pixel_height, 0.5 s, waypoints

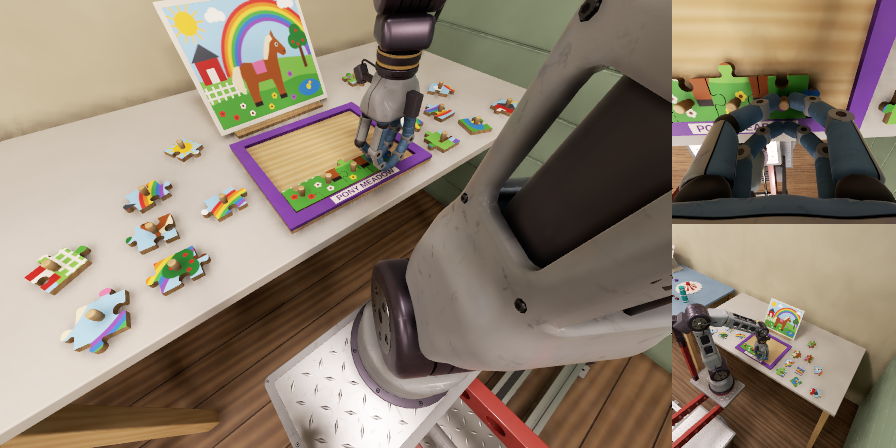R 88 293 386, 1 100 0, 82 -1 57, 7, tips 18 -11 147, 18 12 147, -18 5 146, -18 -7 146. Base. Camera 328, 0 79 61, 100 0 0

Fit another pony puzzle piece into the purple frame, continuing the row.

R381157034500501500519t500490499i500509499m500512501r500490500 B500501500
